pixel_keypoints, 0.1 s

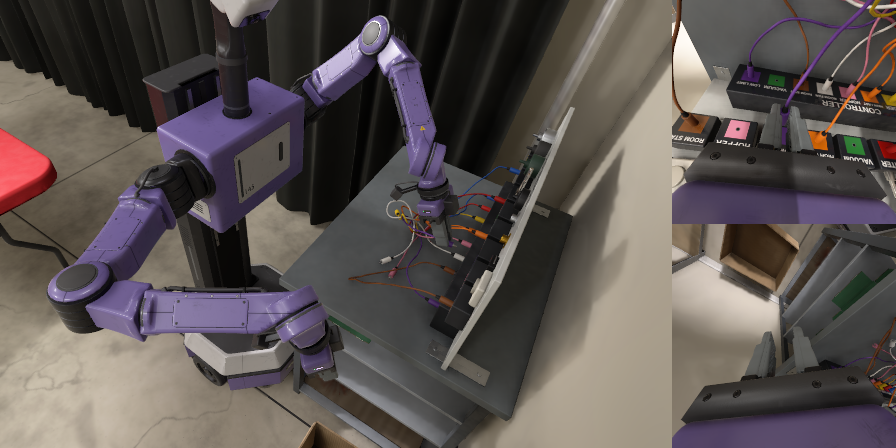R -16 268 775, 21 64 74, -20 -72 67, 27. L 257 33 969, 30 82 49, 54 -57 61, 12. Base. Camera 1674, 8 -69 -72

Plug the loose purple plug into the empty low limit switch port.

R475667500 L603461497614521494611529502 B500500500
